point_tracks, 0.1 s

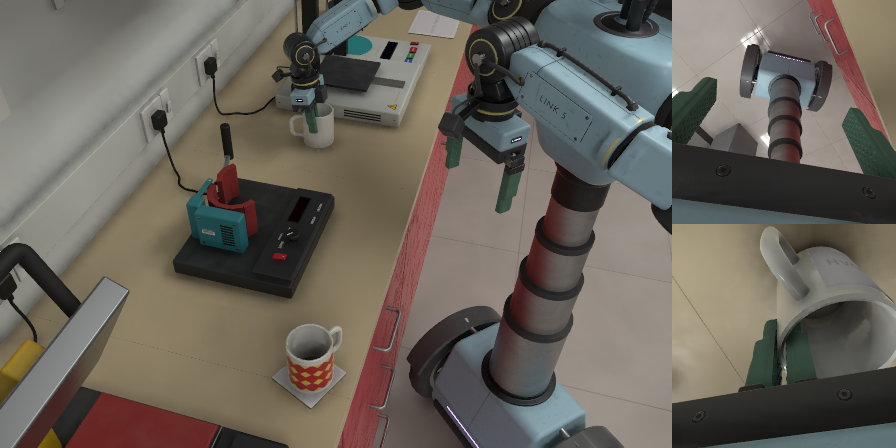R -56 -249 1597, 13 77 62, 31 -63 71, 6. L 209 -64 920, 0 75 67, -47 -59 66, 110. Camera 1795, 0 -75 -67
0: (305.5, 83.4, 1.522)
1: (311.5, 128.6, 1.587)
2: (314.9, 123.3, 1.606)
10: (489.6, 109.7, 0.840)
11: (450.0, 157.3, 0.963)
12: (505.0, 204.9, 0.877)

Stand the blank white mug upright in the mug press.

0: (305.4, 77.3, 1.512)
1: (311.8, 122.4, 1.580)
2: (314.4, 118.4, 1.594)
10: (489.7, 109.7, 0.840)
11: (450.1, 157.3, 0.962)
12: (505.1, 205.0, 0.877)
